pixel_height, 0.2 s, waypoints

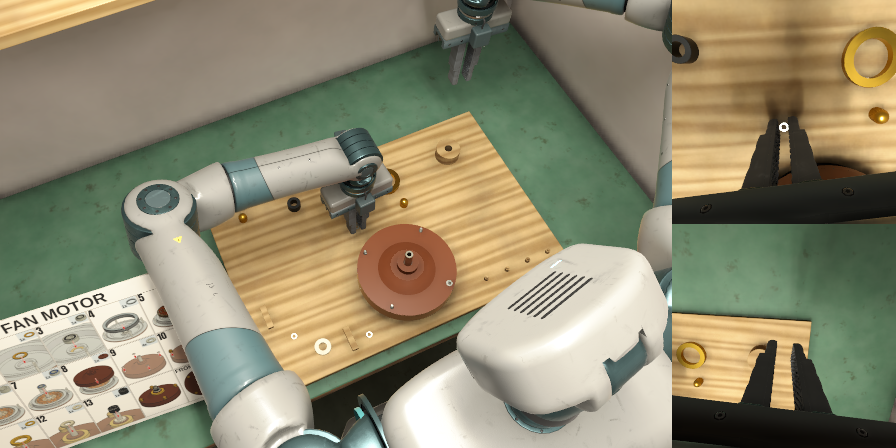R 227 952 823, 0 100 0, 95 0 33, 19. L 13 1101 561, 0 100 0, 89 0 45, 12. Base. Camera 1128, -2 89 45, 100 3 0

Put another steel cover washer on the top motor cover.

R459074177 L356223031500500500497 B500500500
